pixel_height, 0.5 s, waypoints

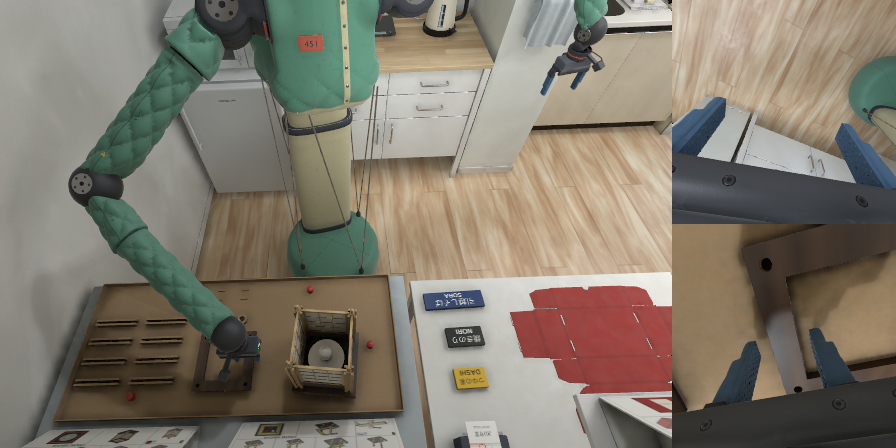R -301 1111 300, 0 100 0, -100 0 -2, 50. L 778 830 1159, 0 100 0, -97 0 -24, 110. Base. Camera 1146, -3 82 57, 100 3 0

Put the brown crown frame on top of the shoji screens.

R248358017500499500500 L558087317 B500500500
